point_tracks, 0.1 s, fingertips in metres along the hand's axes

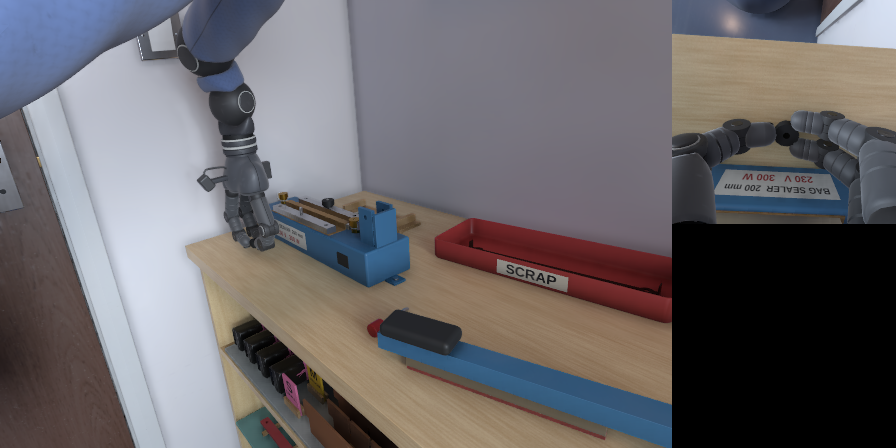R -150 41 839, 10 93 35, -58 -23 78, 13, tips 0 -19 158, 15 16 160, -15 17 160. Camera 339, -10 -93 -35
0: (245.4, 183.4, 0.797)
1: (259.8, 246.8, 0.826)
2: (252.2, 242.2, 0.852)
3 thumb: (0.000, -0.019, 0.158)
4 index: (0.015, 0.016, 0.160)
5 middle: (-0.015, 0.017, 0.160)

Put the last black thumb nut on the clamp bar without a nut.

0: (244.6, 177.8, 0.794)
1: (257.6, 240.8, 0.828)
2: (252.9, 238.1, 0.844)
3 thumb: (0.000, -0.017, 0.157)
4 index: (0.015, 0.013, 0.159)
5 middle: (-0.015, 0.013, 0.159)
